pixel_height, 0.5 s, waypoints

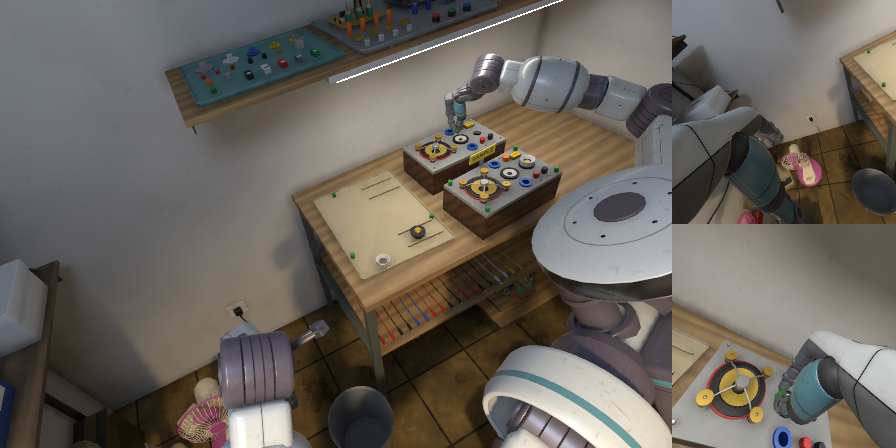R 307 744 1195, 0 100 -1, -29 1 96, 0, tips 21 43 153, 24 72 155, 9 55 78. L -232 651 308, 0 100 0, 69 0 -72, 119, tips 21 14 152, 30 -130 154, 6 -130 154. Base. Camera 944, -11 69 72, 99 16 0

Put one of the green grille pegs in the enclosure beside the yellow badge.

R469106187501485500499t501508498i501492498m500500500 L265371293500500500500 B500500500
